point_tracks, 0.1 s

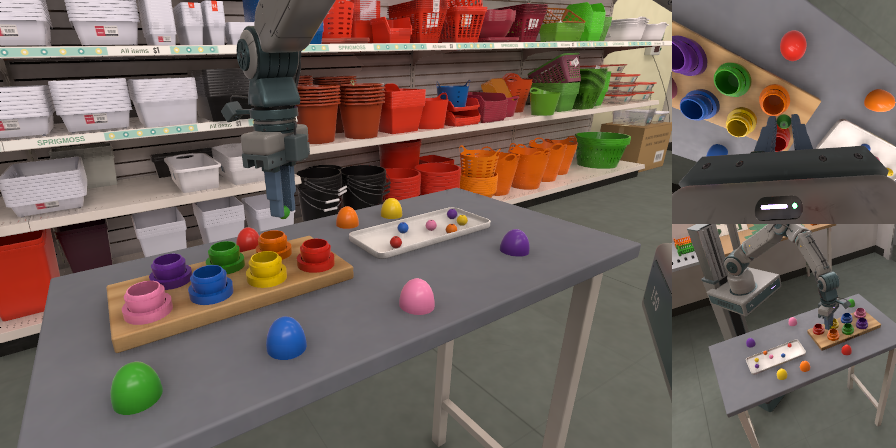R -85 -28 649, 4 93 36, 46 -34 82, 21. Base. Camera 304, -4 -93 -36
0: (274.7, 128.5, 0.605)
1: (274.3, 209.2, 0.632)
2: (288.9, 201.3, 0.666)
base: (0.000, 0.000, 0.000)

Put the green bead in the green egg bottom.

0: (239.2, 136.0, 0.584)
1: (240.6, 218.8, 0.612)
2: (256.5, 210.8, 0.643)
